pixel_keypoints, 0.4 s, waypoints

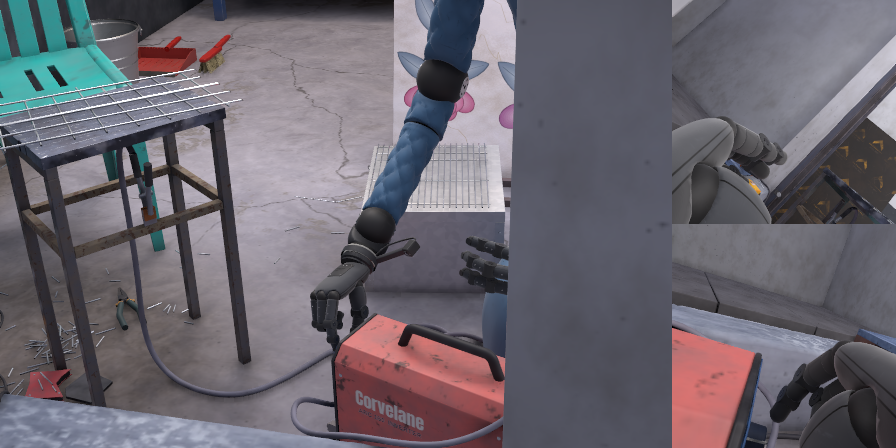R 11 195 1561, 3 100 -7, -73 -2 -69, 17, tips 17 23 123, 26 70 124, 6 44 74, -13 40 66. L 235 31 1336, -63 -37 69, 76 -11 64, 96, tips 17 13 122, 29 -106 123, 6 -107 125, -18 -107 121. Camera 1088, -5 -89 -46

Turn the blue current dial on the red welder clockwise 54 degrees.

R505581495517687496499690493t499496500i501504500m500500501r500501501 L730583500688524500636538500
